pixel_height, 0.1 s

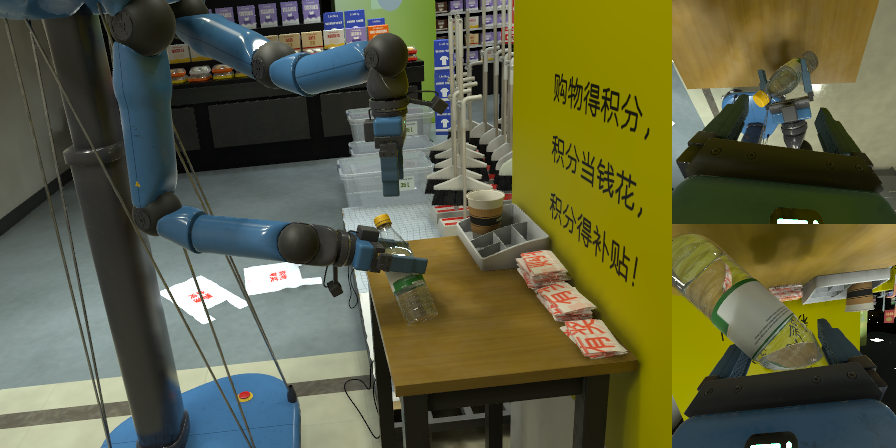R 101 485 1090, 93 30 23, -25 4 97, 89. L 77 329 1086, 0 100 0, -17 0 -99, 94. Camera 596, -3 35 94, 100 9 0

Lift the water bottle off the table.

R410258107504500502498 L393180268
